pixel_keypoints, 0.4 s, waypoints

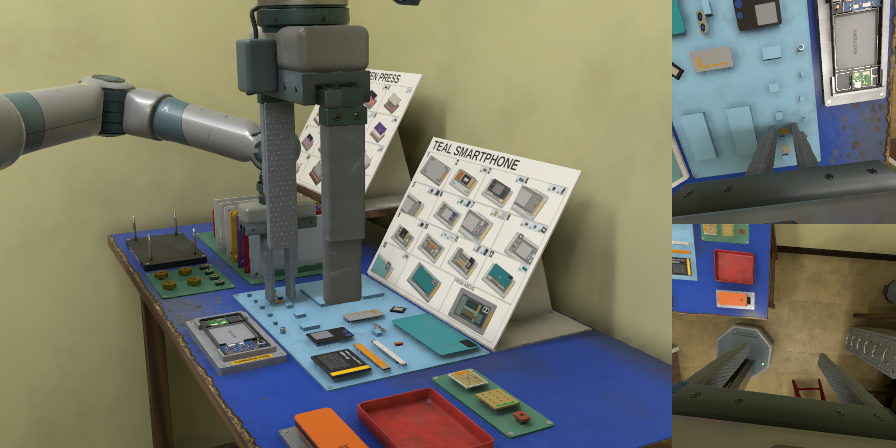R -20 24 573, 1 97 25, 35 23 -91, 128. L -99 122 1373, 2 97 25, -91 12 -40, 27. Base. Camera 1285, -2 -97 -25

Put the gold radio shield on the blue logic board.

R468304500444510500508592500 L441507502434606502454600501 B500500500
